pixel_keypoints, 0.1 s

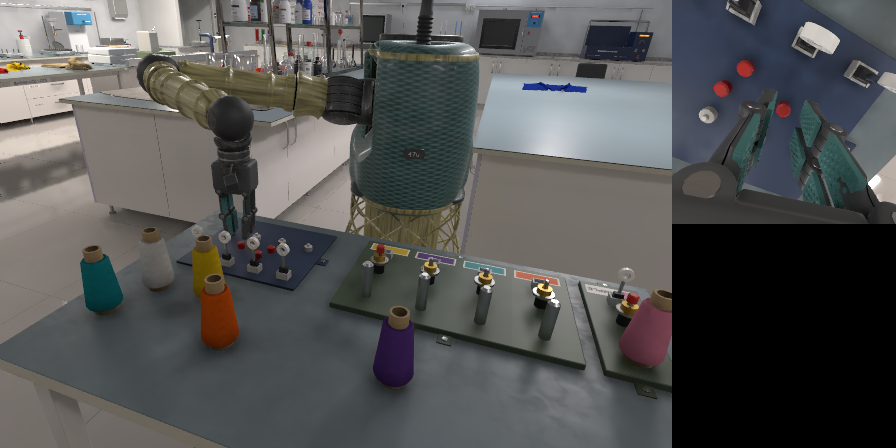R -209 5 901, -3 91 42, -98 -10 15, 26. Camera 455, 3 -90 -43

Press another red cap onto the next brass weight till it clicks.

R400429504
